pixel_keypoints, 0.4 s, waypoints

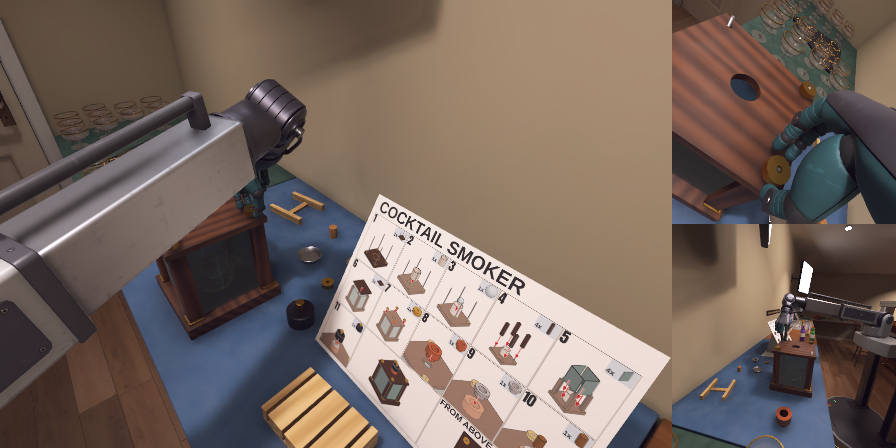R -159 -32 721, 3 82 56, -62 -43 66, 34, tips 15 23 122, 24 72 123, 6 72 123, -9 31 78, -18 32 70. Base. Camera 1457, -2 -83 -56

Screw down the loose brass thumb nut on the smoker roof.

R403382500419479506409466494t501507501i500494501m500491500r500499499l500500501 B500500500
